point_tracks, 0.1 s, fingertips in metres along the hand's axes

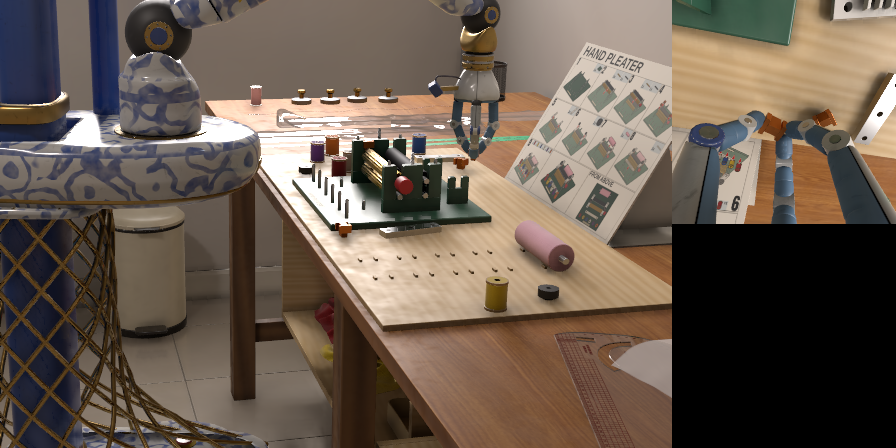R 264 -148 2143, -1 96 27, 11 -27 96, 18, tips 0 -31 149, 8 5 147, -9 5 147. Base. Camera 1338, 2 -96 -29
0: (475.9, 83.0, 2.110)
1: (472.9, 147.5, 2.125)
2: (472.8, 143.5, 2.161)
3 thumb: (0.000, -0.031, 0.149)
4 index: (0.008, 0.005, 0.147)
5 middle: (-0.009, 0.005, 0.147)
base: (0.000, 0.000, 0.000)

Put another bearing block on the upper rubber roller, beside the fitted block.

0: (467.1, 73.5, 2.090)
1: (460.1, 137.7, 2.111)
2: (465.1, 136.1, 2.130)
3 thumb: (0.000, -0.026, 0.148)
4 index: (0.007, 0.001, 0.145)
5 middle: (-0.008, 0.001, 0.145)
